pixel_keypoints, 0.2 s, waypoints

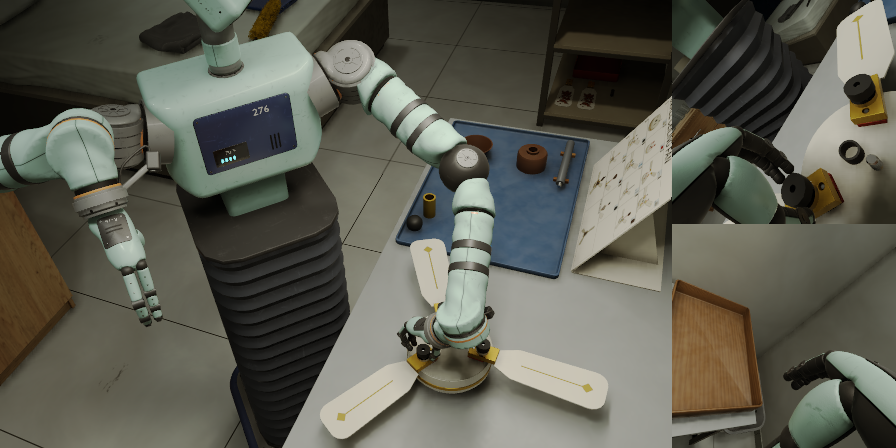R -249 86 836, 10 73 67, 38 60 -71, 81, tips 13 -10 103, 18 89 104, 3 90 105. L 169 246 1245, 10 73 67, 73 41 -55, 35, tips 12 -15 104, 18 -63 106, 4 -63 105. Base. Camera 1938, -10 -73 -67

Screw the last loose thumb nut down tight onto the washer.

R281495500305559500318635500 L584626501597689508573682494t500495501i500506500m500505500 B500500500
